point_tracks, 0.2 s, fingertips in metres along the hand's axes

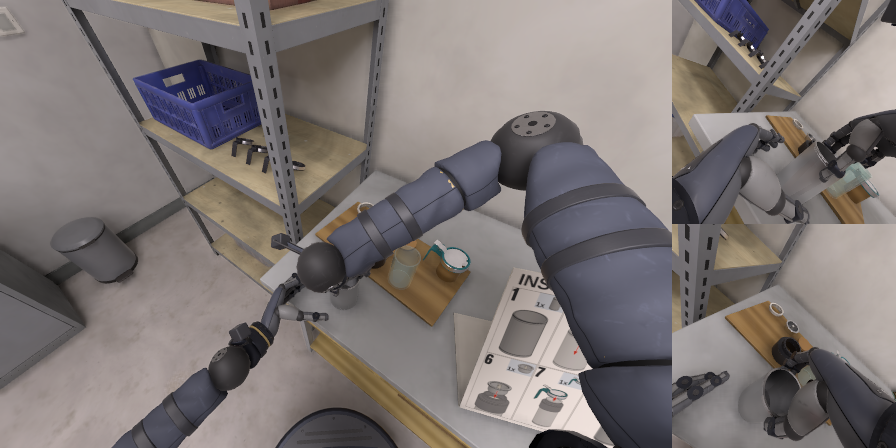R 22 123 585, 0 67 74, 53 -63 57, 65, tips 15 6 124, 24 86 126, 6 86 125, -10 43 56, -22 42 51. L -46 166 600, 93 -9 34, 31 71 -64, 96, tips 15 9 124, 21 -103 125, 4 -103 125, -12 -104 122, -28 -102 103. Camera 616, 0 -67 -74
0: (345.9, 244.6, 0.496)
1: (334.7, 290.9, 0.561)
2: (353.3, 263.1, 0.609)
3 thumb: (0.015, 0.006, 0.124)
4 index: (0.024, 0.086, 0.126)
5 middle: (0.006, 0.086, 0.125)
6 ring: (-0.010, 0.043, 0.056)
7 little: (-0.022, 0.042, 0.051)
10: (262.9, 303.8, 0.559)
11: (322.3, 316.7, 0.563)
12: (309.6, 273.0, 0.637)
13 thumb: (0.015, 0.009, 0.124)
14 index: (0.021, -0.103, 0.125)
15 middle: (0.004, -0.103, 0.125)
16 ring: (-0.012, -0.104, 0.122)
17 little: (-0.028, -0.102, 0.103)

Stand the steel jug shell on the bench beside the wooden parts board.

0: (345.9, 244.4, 0.496)
1: (334.2, 291.4, 0.559)
2: (353.7, 262.5, 0.610)
3 thumb: (0.015, 0.004, 0.124)
4 index: (0.024, 0.089, 0.126)
5 middle: (0.006, 0.089, 0.125)
10: (262.9, 303.9, 0.558)
11: (322.3, 316.7, 0.563)
12: (309.6, 273.0, 0.637)
13 thumb: (0.015, 0.009, 0.123)
14 index: (0.021, -0.102, 0.125)
